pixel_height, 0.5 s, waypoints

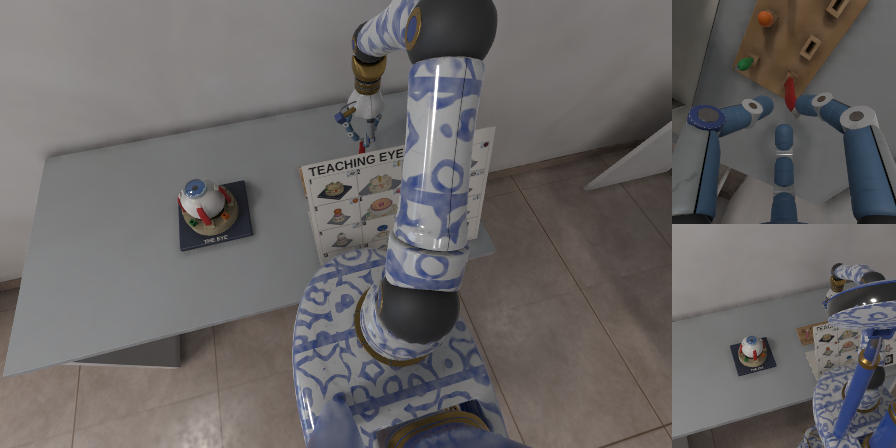R 76 652 581, 3 99 -11, -25 11 96, 24, tips 0 -20 146, 18 10 147, -17 10 147. Base. Head -15 64. Camera 762, 0 90 44, 100 0 0

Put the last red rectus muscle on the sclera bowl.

R363140099500500500504t500498500i501501500m498501500 B500500500 E500500
